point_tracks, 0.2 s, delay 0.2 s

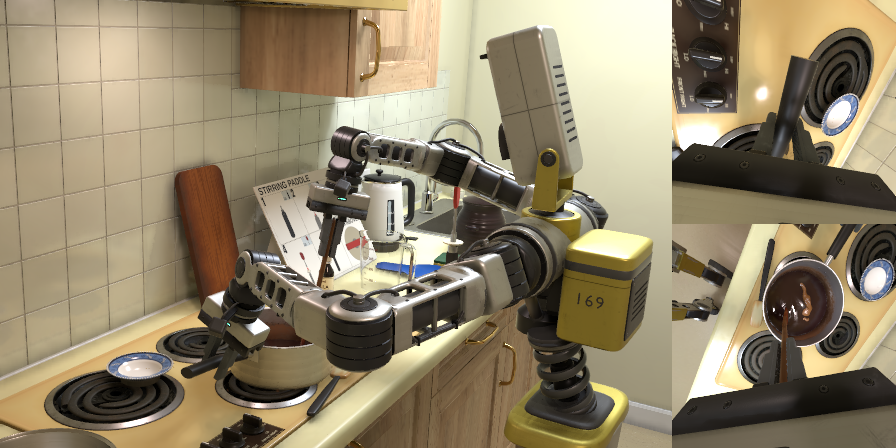R -17 50 1520, -22 96 16, -95 -18 -24, 9. L -209 244 1350, -40 82 41, -76 -55 35, 23. Base. Camera 673, 4 -97 -25
0: (340.0, 188.8, 1.501)
1: (333.5, 250.4, 1.524)
2: (319.2, 247.9, 1.517)
10: (237.9, 311.4, 1.301)
11: (204.4, 357.9, 1.358)
12: (222.0, 373.3, 1.343)
base: (0.000, 0.000, 0.000)

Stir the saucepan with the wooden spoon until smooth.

0: (313.6, 197.0, 1.486)
1: (300.1, 257.9, 1.507)
2: (290.2, 255.4, 1.502)
10: (237.4, 311.9, 1.302)
11: (205.1, 359.3, 1.357)
12: (220.4, 372.7, 1.344)
